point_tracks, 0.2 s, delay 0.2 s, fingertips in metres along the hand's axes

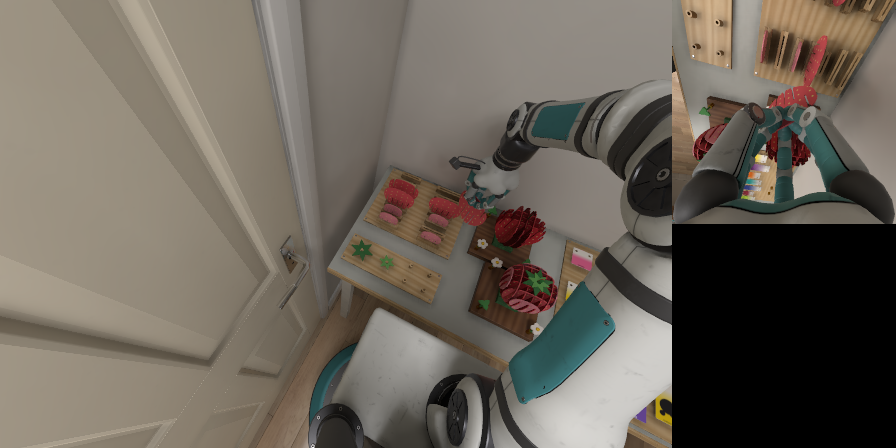R 373 -63 757, 0 50 87, 93 -32 19, 8, tips 0 -10 146, 9 -3 148, 7 11 147, -7 11 147, -10 -3 147. Base. Camera 831, 0 -50 -87
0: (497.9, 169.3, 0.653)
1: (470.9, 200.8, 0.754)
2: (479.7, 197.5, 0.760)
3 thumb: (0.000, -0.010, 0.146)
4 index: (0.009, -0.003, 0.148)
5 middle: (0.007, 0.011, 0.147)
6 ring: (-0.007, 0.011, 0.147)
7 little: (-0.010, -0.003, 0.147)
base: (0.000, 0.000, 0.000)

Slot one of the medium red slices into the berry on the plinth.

0: (519.1, 161.8, 0.630)
1: (489.4, 194.1, 0.733)
2: (496.9, 193.5, 0.734)
3 thumb: (0.000, -0.007, 0.144)
4 index: (0.003, 0.001, 0.144)
5 middle: (0.004, 0.005, 0.144)
6 ring: (-0.004, 0.005, 0.144)
7 little: (-0.006, 0.000, 0.144)
